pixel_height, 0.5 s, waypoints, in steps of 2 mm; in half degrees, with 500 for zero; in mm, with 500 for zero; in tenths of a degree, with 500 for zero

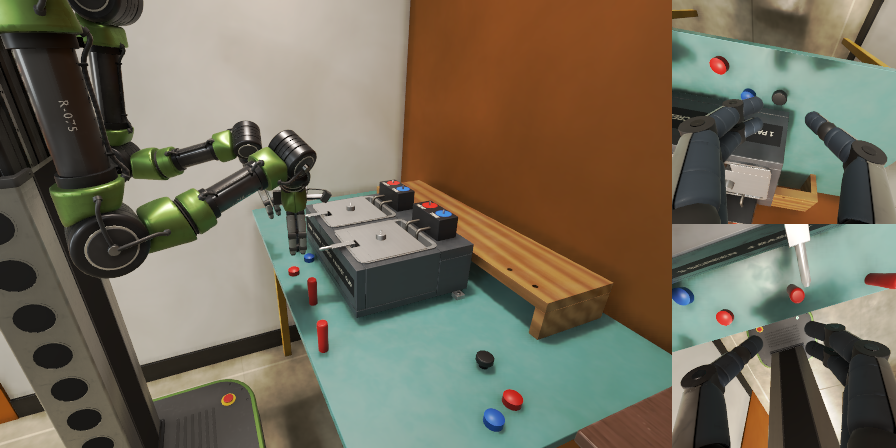R -104 401 747, 0 100 -7, 17 -7 -98, 43, tips 0 -31 146, 12 29 146, -12 30 147. L -205 412 985, 25 97 1, -39 9 92, 43, tips 0 31 146, 12 -29 147, -12 -29 147. Base. Camera 1321, -1 43 90, 100 3 0

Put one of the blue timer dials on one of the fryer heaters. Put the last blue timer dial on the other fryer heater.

R297252445500500500500t500501500i500500500m500500500 L272217440500500500501t500500500i500500500m500500500 B500500500
